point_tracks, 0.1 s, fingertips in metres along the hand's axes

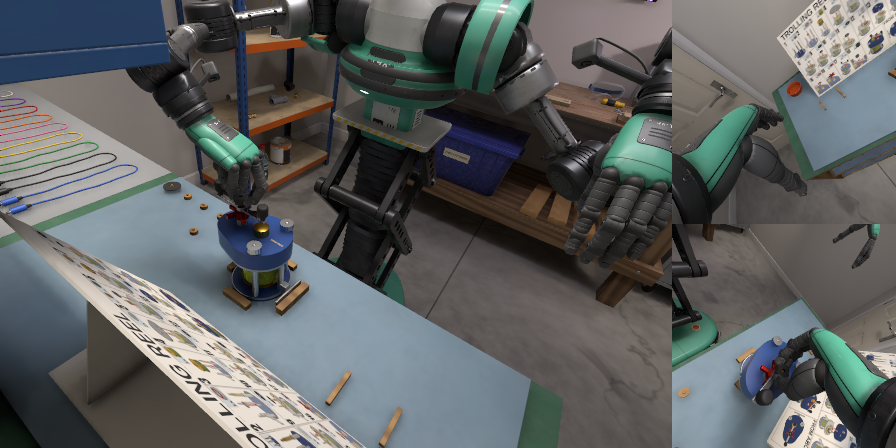R -164 -50 585, -11 80 59, 96 23 -14, 14, tips 16 33 123, 24 60 125, 6 63 125, -10 41 57, -22 40 52. L 307 0 425, -12 79 60, 56 -45 70, 96, tips 15 12 123, 21 -106 124, 4 -106 125, -13 -107 122, -28 -104 102. Base. Camera 525, 12 -79 -60
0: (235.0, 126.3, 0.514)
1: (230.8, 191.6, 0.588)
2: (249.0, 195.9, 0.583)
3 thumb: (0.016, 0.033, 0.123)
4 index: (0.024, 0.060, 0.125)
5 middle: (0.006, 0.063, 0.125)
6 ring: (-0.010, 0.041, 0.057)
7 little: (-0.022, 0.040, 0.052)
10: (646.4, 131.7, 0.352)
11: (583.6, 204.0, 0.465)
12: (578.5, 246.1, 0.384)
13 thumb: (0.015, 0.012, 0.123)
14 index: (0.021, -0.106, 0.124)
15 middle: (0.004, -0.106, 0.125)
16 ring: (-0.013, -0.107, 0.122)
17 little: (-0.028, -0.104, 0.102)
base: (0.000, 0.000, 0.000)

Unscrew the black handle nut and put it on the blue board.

0: (235.3, 125.7, 0.512)
1: (235.3, 192.6, 0.584)
2: (247.1, 193.5, 0.585)
3 thumb: (0.016, 0.035, 0.123)
4 index: (0.024, 0.059, 0.125)
5 middle: (0.006, 0.062, 0.125)
6 ring: (-0.010, 0.041, 0.058)
7 little: (-0.022, 0.040, 0.053)
10: (646.8, 131.9, 0.352)
11: (583.8, 204.1, 0.465)
12: (578.8, 246.2, 0.384)
